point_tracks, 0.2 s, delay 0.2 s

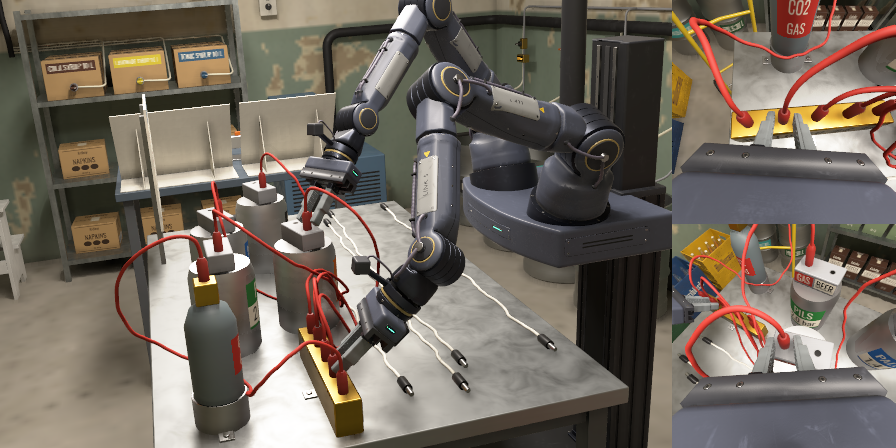R -50 -13 1409, -41 86 -29, -76 -15 64, 25. L 6 217 1159, -66 73 18, -8 -30 95, 25. Base. Camera 1447, -7 -95 -31
0: (334.9, 163.6, 1.443)
1: (317.6, 218.0, 1.394)
2: (300.2, 214.6, 1.423)
10: (390.0, 306.4, 1.137)
11: (337.6, 353.8, 1.181)
12: (340.1, 367.7, 1.137)
base: (0.000, 0.000, 0.000)

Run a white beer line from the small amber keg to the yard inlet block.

0: (338.5, 160.5, 1.450)
1: (321.5, 214.6, 1.401)
2: (304.1, 211.2, 1.430)
10: (395.8, 303.9, 1.137)
11: (343.1, 351.4, 1.180)
12: (345.8, 365.2, 1.137)
